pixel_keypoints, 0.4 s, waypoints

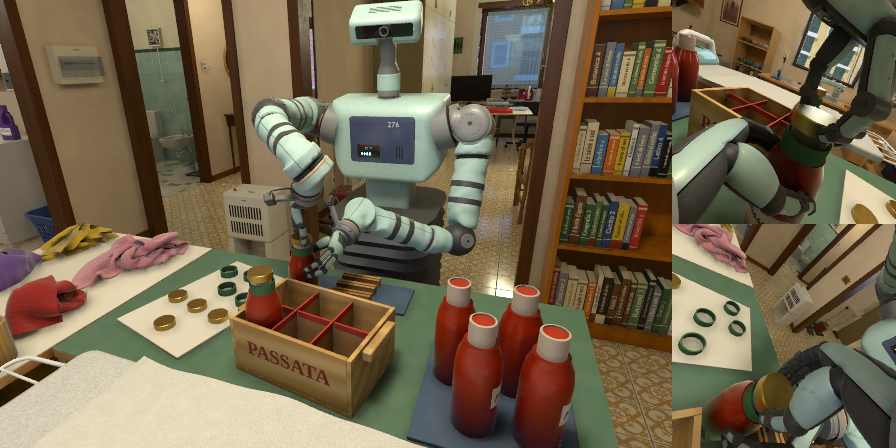R -75 28 890, 5 93 37, -22 -35 91, 37, tips 12 15 104, 19 65 105, 3 65 105. L -69 89 917, -86 50 -7, -27 -34 90, 58, tips 12 -5 105, 17 -74 106, 3 -77 105. Base. Camera 534, -3 -93 -36

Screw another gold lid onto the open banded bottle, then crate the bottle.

R459438505458523513470513490t506537485i498475493m501485495 L514517501465548493471565508t506462491i500523497m500516499 B500500500
